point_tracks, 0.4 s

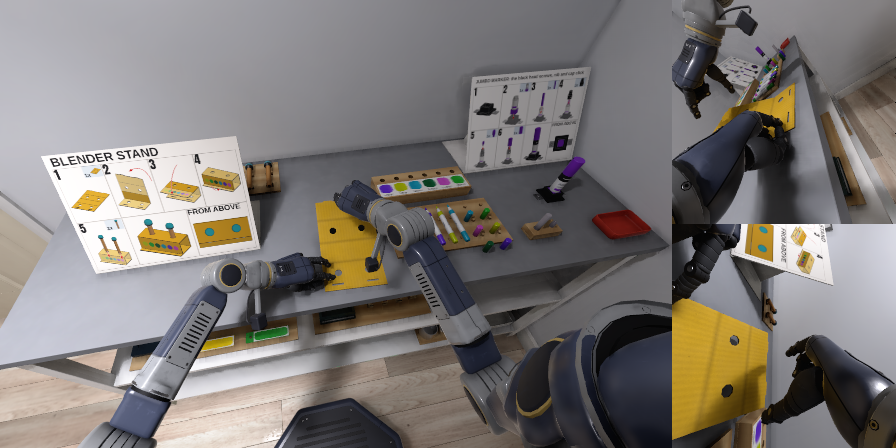R 50 -52 722, 12 -13 98, -91 -42 5, 64, tips 15 -7 124, 15 100 125, 6 43 74, -10 40 64, -21 39 59. L -67 159 712, 22 47 86, -89 46 -3, 0, tips 27 -76 98, 21 -109 123, 5 -40 64, -13 -113 120, -21 -38 54. Base. Head -11 51. Camera 647, 0 -63 -78
0: (351.5, 206.2, 0.603)
1: (369.0, 209.6, 0.719)
2: (339.6, 196.1, 0.724)
3: (0.015, -0.007, 0.124)
4: (0.015, 0.100, 0.125)
5: (0.006, 0.043, 0.074)
6: (-0.010, 0.040, 0.064)
7: (-0.021, 0.039, 0.059)
10: (292.7, 269.7, 0.609)
11: (305.4, 286.9, 0.712)
12: (312.3, 283.2, 0.712)
13: (0.027, -0.076, 0.098)
14: (0.021, -0.109, 0.123)
15: (0.005, -0.040, 0.064)
16: (-0.013, -0.113, 0.120)
17: (-0.021, -0.038, 0.054)
base: (0.000, 0.000, 0.000)
head: (-0.186, 0.889)

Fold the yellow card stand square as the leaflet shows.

0: (331.8, 168.3, 0.622)
1: (350.8, 196.6, 0.727)
2: (329.4, 175.0, 0.749)
4: (0.015, 0.102, 0.125)
6: (-0.010, 0.040, 0.066)
7: (-0.021, 0.039, 0.060)
10: (294.6, 270.9, 0.618)
11: (304.9, 288.6, 0.720)
12: (311.9, 285.2, 0.721)
14: (0.021, -0.095, 0.128)
16: (-0.014, -0.113, 0.120)
head: (-0.188, 0.889)
